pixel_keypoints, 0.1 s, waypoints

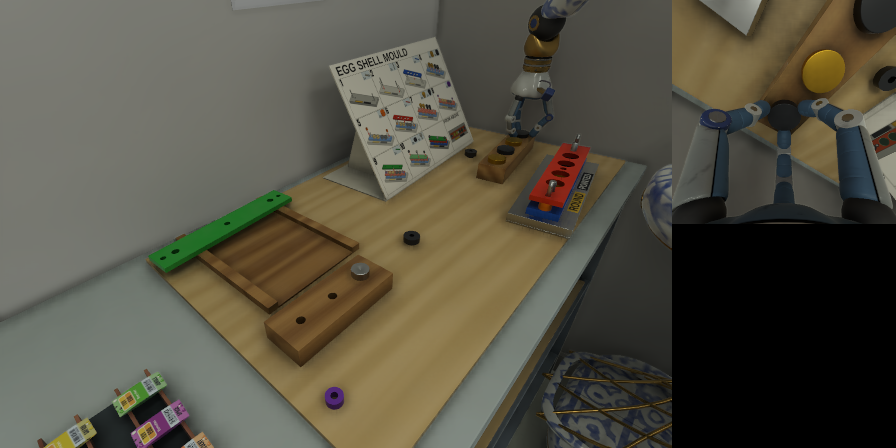R 486 -246 985, 5 83 55, -85 -26 46, 37, tips 0 -27 147, 24 13 147, -22 13 147. Base. Camera 425, -5 -83 -55

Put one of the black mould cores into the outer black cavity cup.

R694288500691360504676358496t500511496i487493495m511494495 B500499500
